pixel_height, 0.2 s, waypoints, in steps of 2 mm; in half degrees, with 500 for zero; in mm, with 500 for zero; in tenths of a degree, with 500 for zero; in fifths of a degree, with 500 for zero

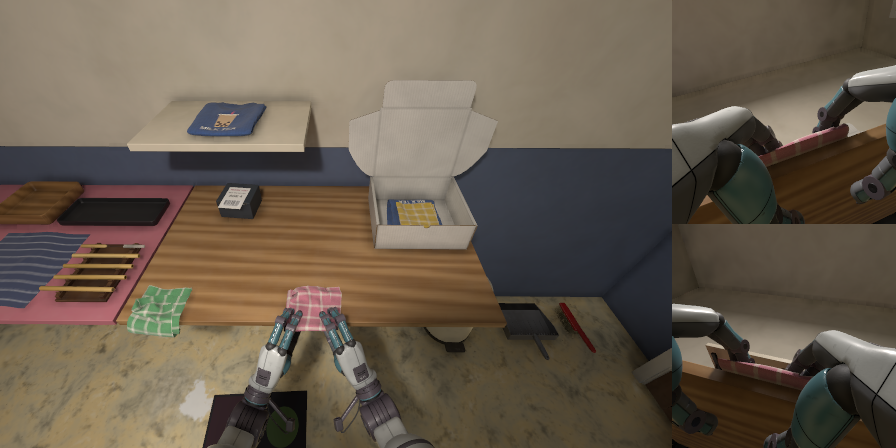R -21 751 407, -49 6 87, -2 -100 5, 61, tips 21 18 153, 30 99 155, 6 99 155. L -109 752 407, 37 6 93, -3 100 -5, 61, tips 21 -18 153, 30 -99 155, 6 -99 155. Base. Head 0 43. Camera 1504, 0 68 73, 100 0 0

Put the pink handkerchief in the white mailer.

R327326376500500500499t500500500i500499500m500499500 L294326376500500500499t500500500i500502500m500501500 B500500500 E499500
